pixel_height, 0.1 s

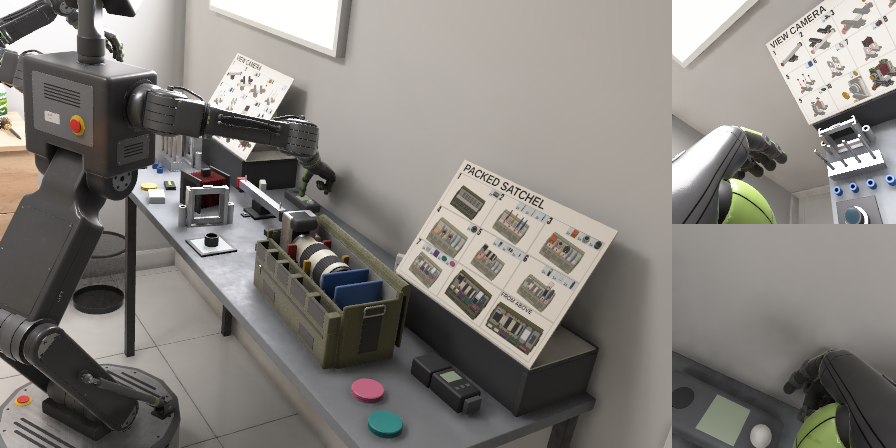R 24 747 2062, -13 96 23, 86 0 51, 46, tips 15 5 124, 15 89 125, 6 43 75, -10 40 66, -21 39 60. L -665 450 2221, 11 99 13, -61 17 -78, 80, tips 15 1 124, 21 -94 126, 4 -95 125, -13 -95 122, -28 -95 107. Base. Camera 814, 5 38 92, 99 -12 0

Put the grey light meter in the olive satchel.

R313195056500500500499t500500500i500500500m500500501r500500499l500500500 L106060363500500500501t500500500i500500500m500500500r500500500l500499500 B500500500
